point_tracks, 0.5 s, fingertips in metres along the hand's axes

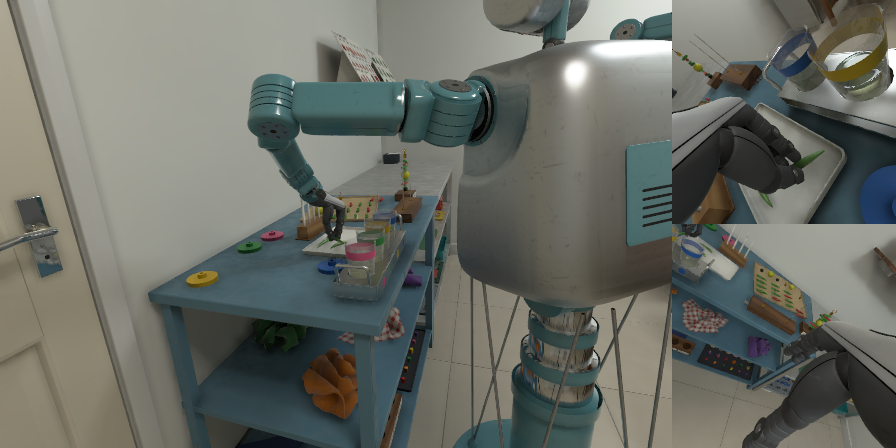R 670 -301 1026, 7 96 28, -76 -13 64, 96, tips 15 -12 123, 21 106 124, 4 106 125. L -2 31 1029, 8 96 27, -69 25 -68, 5, tips 15 -32 125, 22 -51 126, 4 -53 126. Base. Camera 378, -7 -96 -28
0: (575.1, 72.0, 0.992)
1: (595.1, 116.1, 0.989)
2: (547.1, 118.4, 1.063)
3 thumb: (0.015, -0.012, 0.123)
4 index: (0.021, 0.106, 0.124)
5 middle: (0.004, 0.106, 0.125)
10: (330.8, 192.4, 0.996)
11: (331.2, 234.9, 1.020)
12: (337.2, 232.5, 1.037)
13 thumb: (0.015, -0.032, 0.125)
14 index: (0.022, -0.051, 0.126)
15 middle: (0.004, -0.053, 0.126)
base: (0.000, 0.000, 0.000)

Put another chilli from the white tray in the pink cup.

0: (575.2, 71.9, 0.992)
1: (595.1, 116.0, 0.989)
2: (547.2, 118.4, 1.063)
10: (326.4, 175.0, 0.930)
11: (336.7, 220.4, 0.938)
12: (341.4, 218.3, 0.953)
13 thumb: (0.015, -0.040, 0.123)
14 index: (0.021, -0.047, 0.125)
15 middle: (0.004, -0.051, 0.125)
